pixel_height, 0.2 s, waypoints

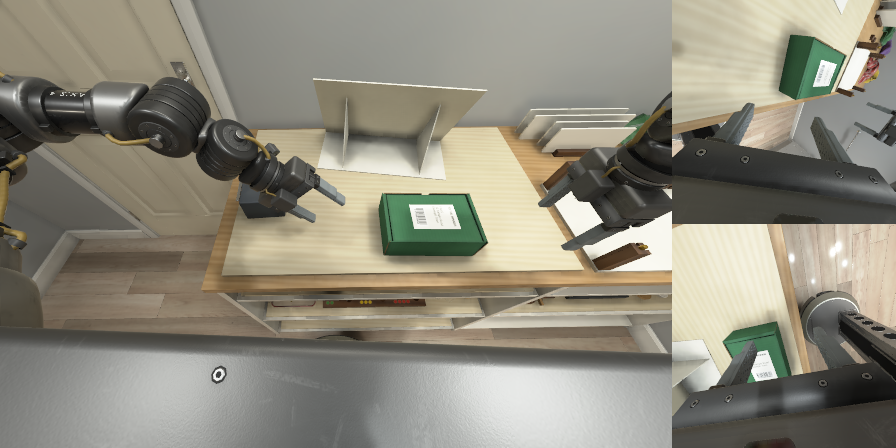R 398 352 228, -1 100 1, -1 1 -100, 80. L -25 402 295, 70 71 -1, 71 -70 -1, 80. Base. Head 2 57. Camera 581, 0 84 54, 100 0 0

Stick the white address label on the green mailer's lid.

R560221229500500500500 L323207179 B500500500
